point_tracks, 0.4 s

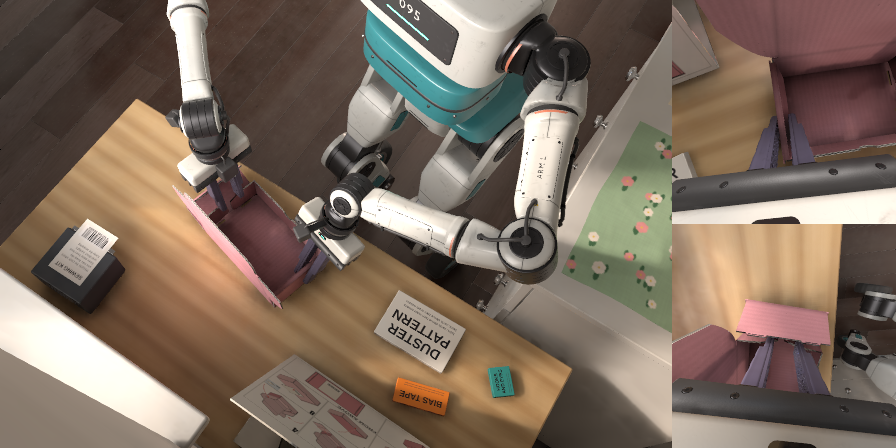R -212 -53 1394, 5 47 88, 73 -62 29, 33. L -60 94 1374, -34 55 76, -66 -72 22, 16. Base. Camera 1338, 2 -39 -92
0: (216.5, 163.4, 1.289)
1: (218.2, 204.3, 1.387)
2: (238.8, 188.2, 1.402)
10: (324.6, 238.5, 1.283)
11: (298.6, 264.4, 1.378)
12: (310.5, 277.7, 1.371)
base: (0.000, 0.000, 0.000)

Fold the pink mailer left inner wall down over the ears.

0: (216.8, 165.4, 1.300)
1: (218.2, 205.4, 1.399)
2: (238.8, 189.3, 1.414)
10: (324.2, 239.7, 1.283)
11: (300.3, 267.4, 1.379)
12: (309.3, 277.6, 1.372)
base: (0.000, 0.000, -0.001)
